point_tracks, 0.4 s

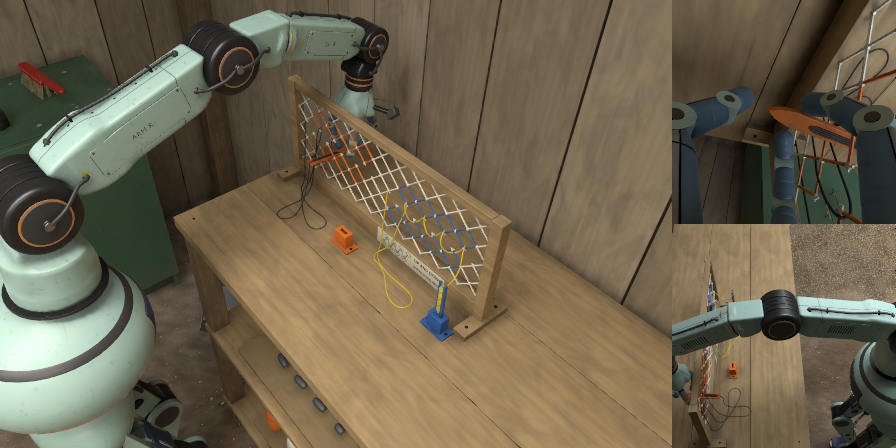R 30 -178 1381, -11 78 61, -84 25 -48, 40, tips 0 -36 147, 21 12 146, -21 12 147. Base. Camera 1742, -1 -74 -68
0: (355.3, 97.6, 1.307)
1: (359.0, 142.8, 1.395)
2: (337.2, 147.8, 1.367)
3: (0.000, -0.036, 0.147)
4: (0.021, 0.012, 0.146)
5: (-0.021, 0.012, 0.147)
base: (0.000, 0.000, 0.000)

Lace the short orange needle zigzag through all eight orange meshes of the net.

0: (355.3, 98.3, 1.309)
1: (358.1, 143.6, 1.395)
2: (338.2, 148.2, 1.369)
4: (0.017, 0.010, 0.147)
5: (-0.017, 0.010, 0.148)
